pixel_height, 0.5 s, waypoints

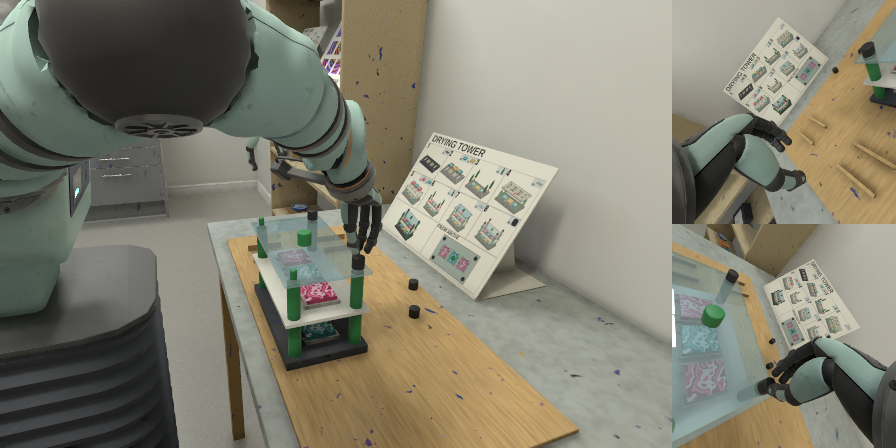R 43 258 565, 1 100 -1, 58 0 81, 8, tips 13 29 104, 20 49 106, 5 49 105. L -156 239 959, 1 100 0, -98 1 -19, 37, tips 12 -14 104, 20 -64 105, 5 -64 105. Base. Camera 450, 1 37 93, 100 -3 0

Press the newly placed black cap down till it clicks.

R359253180500500501492t500505500i500493500m500494500 L265165211500500500501t500500500i500500500m500500500 B500500500
